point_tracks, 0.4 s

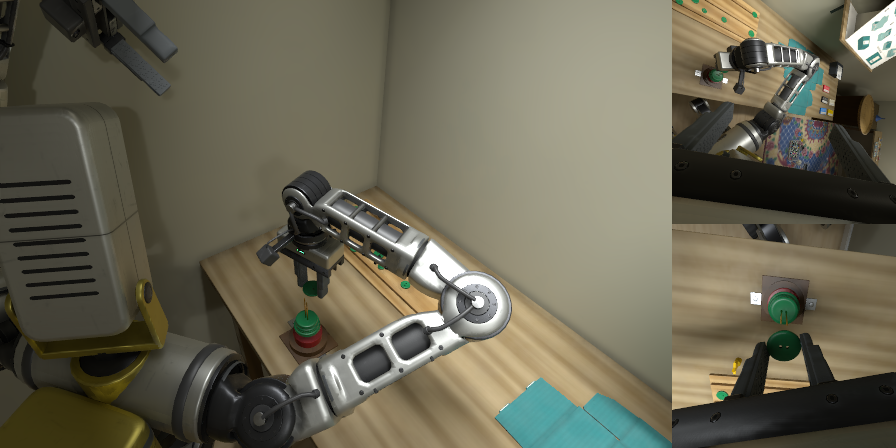R -44 114 784, 0 76 65, -81 -38 45, 37. L -203 -180 484, 68 66 31, 42 -1 -91, 110. Base. Camera 754, 0 -77 -64
0: (308.7, 236.4, 0.706)
1: (323.6, 290.9, 0.771)
2: (299.7, 277.4, 0.796)
10: (67.5, -20.9, 0.447)
11: (161.3, 44.2, 0.424)
12: (157.1, 84.3, 0.543)
base: (0.000, 0.000, 0.000)

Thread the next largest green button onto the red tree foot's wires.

0: (300.1, 242.7, 0.700)
1: (314.5, 296.6, 0.765)
2: (293.1, 284.4, 0.788)
10: (67.6, -20.9, 0.447)
11: (161.3, 44.1, 0.425)
12: (157.1, 84.2, 0.543)
